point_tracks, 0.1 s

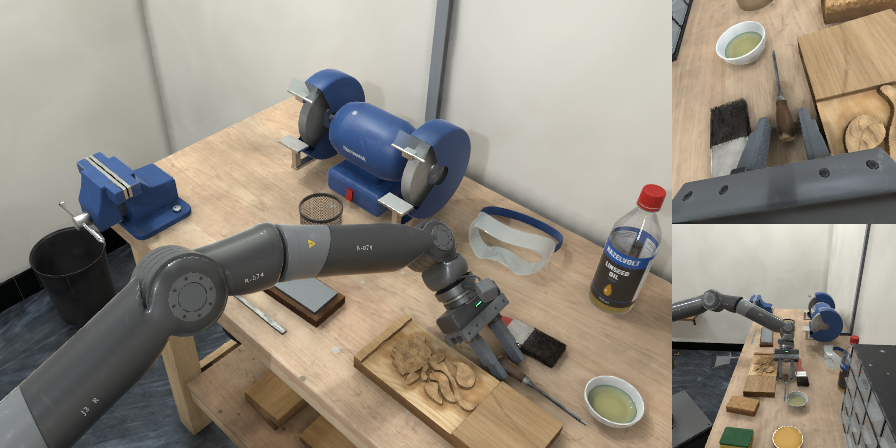R 269 219 1014, 56 83 -1, -70 47 -54, 37. Camera 847, 0 -76 -66
0: (463.0, 298.8, 1.015)
1: (515.8, 351.5, 1.029)
2: (495.6, 372.6, 0.999)

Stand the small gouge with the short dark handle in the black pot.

0: (463.5, 298.7, 1.015)
1: (509.4, 358.4, 1.020)
2: (502.3, 365.7, 1.009)
